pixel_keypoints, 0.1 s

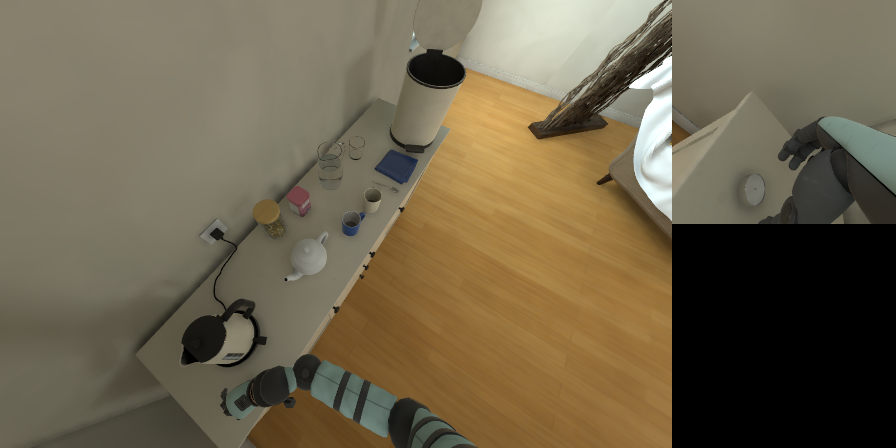R -272 510 687, -30 21 93, -68 63 -36, 64, tips 15 7 125, 24 87 126, 5 85 125, -14 85 122, -36 84 109. Base. Camera 1730, 0 -44 -90

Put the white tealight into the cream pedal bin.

R407775539419728530400760536t500501500i500497500m500498500r500498500l500499500
